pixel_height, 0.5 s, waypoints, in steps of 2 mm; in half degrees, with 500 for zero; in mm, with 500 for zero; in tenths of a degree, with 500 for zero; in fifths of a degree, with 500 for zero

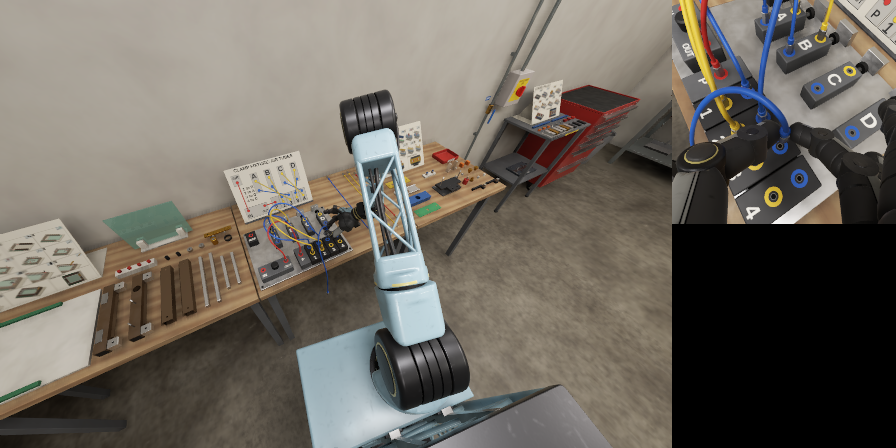R -39 850 710, -71 70 10, 11 -3 99, 6, tips 0 -15 175, 30 100 175, 0 14 177, -30 100 175. Base. Head -17 49. Camera 1835, 0 75 66, 100 0 0

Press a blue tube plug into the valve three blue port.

R326229490500500500494t500521489i500500500m500466481r500500500 B500500500 E501500
